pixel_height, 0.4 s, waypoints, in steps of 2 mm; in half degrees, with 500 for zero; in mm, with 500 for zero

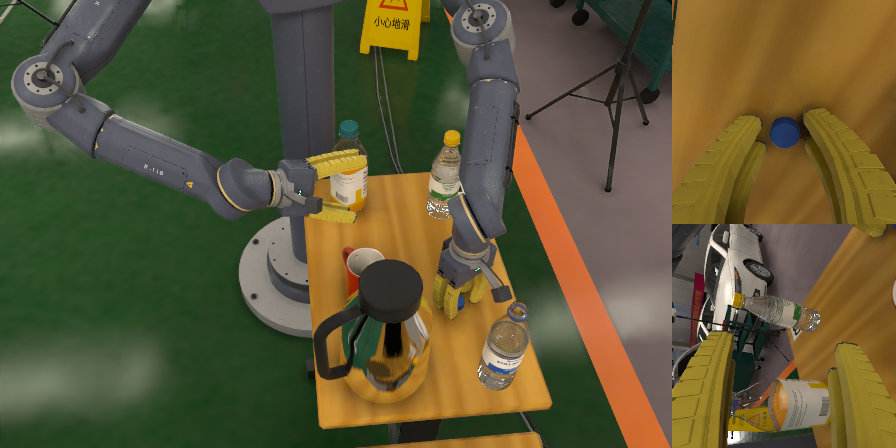R 30 797 830, 88 32 36, -18 91 -37, 90. L 224 962 683, 1 100 0, -81 0 -58, 39. Camera 1731, -1 74 68, 100 1 0

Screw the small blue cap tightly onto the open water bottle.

R355186467500500500499 L456300385500500501499
